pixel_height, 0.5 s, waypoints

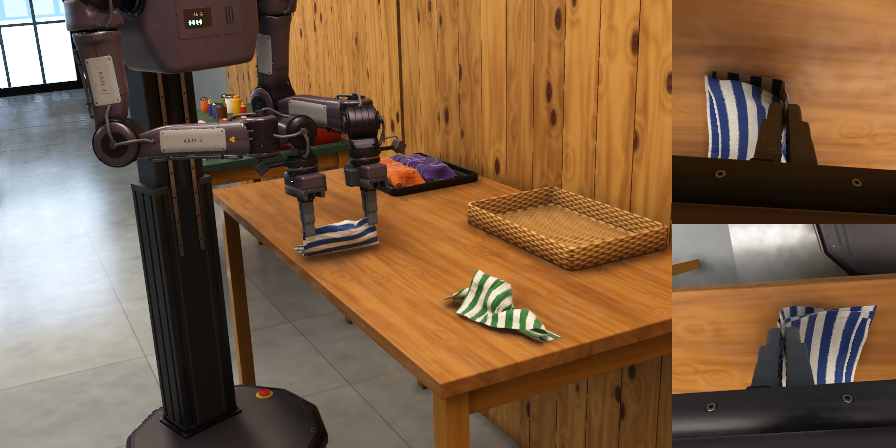R -90 520 1605, 4 99 -9, -40 10 91, 3. L 43 521 1661, 4 99 -10, 40 -11 -91, 4. Base. Camera 588, -2 30 95, 100 6 0

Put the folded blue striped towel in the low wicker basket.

R315192163471484485501 L375179162471485485499 B500500500
